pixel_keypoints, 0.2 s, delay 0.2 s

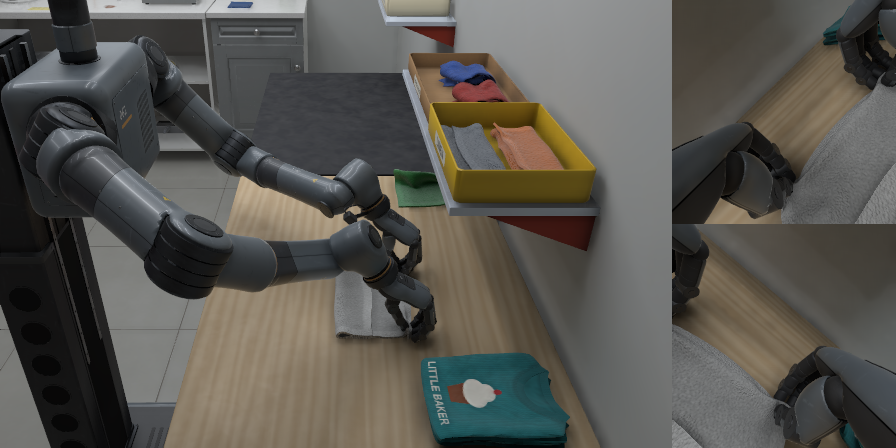R 135 195 1169, -4 86 51, 100 2 3, 1, tips 18 44 119, 25 61 123, 6 62 124, -14 60 121. L 137 97 1330, -2 86 51, -98 -12 16, 0, tips 17 -47 120, 24 -56 124, 6 -57 125, -13 -51 121. Base. Camera 782, 0 -86 -51

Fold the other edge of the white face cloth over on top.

R573577503562653502570653502t504524487i498480492m500488496r500496500 L566497503557567503566569503t504475485i498520490m500513494r500500500 B500500500
